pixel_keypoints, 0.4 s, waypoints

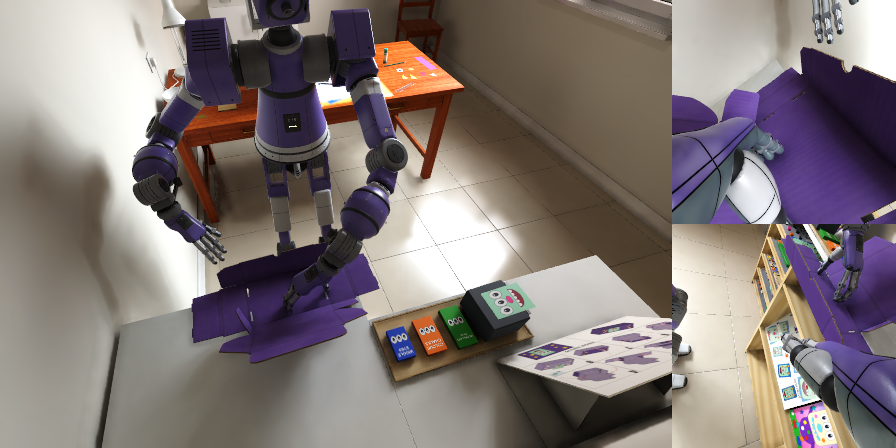R -443 59 1020, -23 56 80, 87 49 -10, 30, tips 55 104 74, 27 144 97, 4 153 102, -18 145 97. L -82 207 928, 0 69 73, 93 -26 26, 96, tips 15 11 123, 21 -106 124, 3 -107 125, -13 -107 121. Base. Camera 1644, -1 -67 -75

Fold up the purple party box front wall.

R363501485360526486370536489t500500500i501500500r500500500 L468573521490596518456615527t497496500i500500500m505515503r500500500 B500500500
